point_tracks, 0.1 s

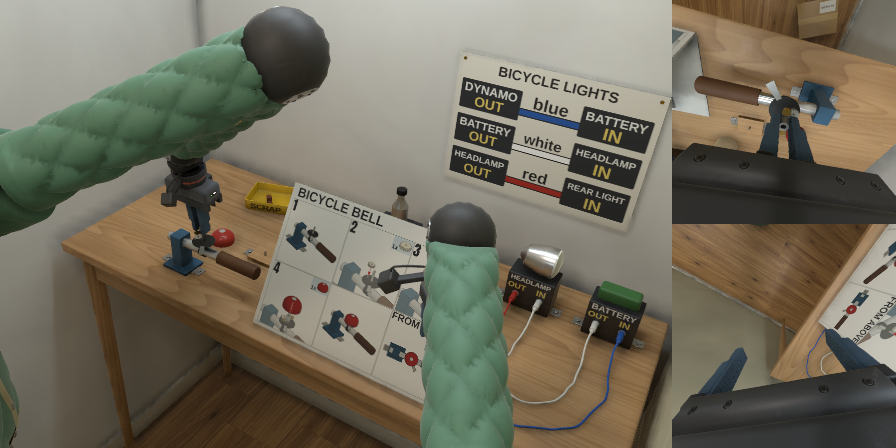R 148 190 938, -4 84 55, -19 -54 82, 110. L -287 4 1403, 4 77 64, -85 -32 43, 13. Base. Camera 917, 4 -84 -55
0: (450.2, 290.4, 0.872)
1: (454.4, 390.4, 0.885)
2: (425.4, 325.4, 0.991)
10: (190.4, 179.3, 1.326)
11: (194.5, 222.4, 1.410)
12: (206.3, 227.3, 1.396)
base: (0.000, 0.000, 0.000)

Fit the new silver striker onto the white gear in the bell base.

0: (450.3, 290.4, 0.872)
1: (454.6, 390.4, 0.885)
2: (425.6, 325.5, 0.991)
10: (190.3, 181.9, 1.329)
11: (196.8, 225.7, 1.410)
12: (203.9, 228.7, 1.401)
